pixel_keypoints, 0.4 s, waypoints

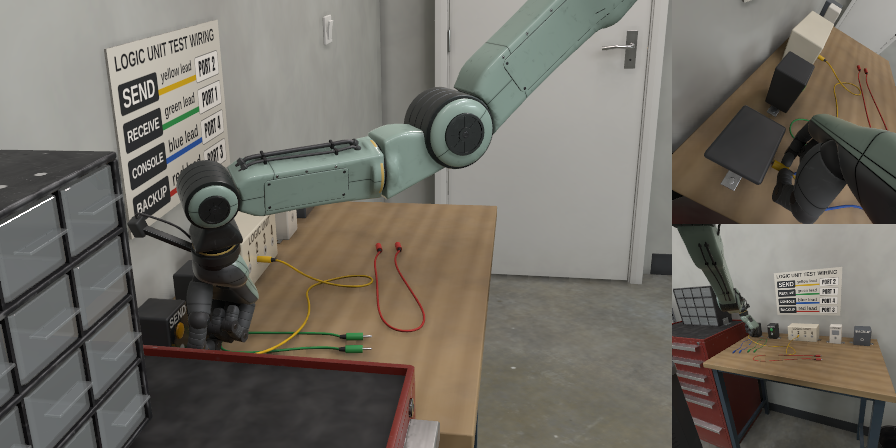R -187 191 1129, -17 99 0, 27 4 96, 0, tips 22 45 128, 25 67 131, 8 54 76, -13 51 68. Base. Camera 1438, -4 -94 -33

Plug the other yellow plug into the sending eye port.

R380573501363698501369695501t503520488i504479487m500500501r500500501 B500500500
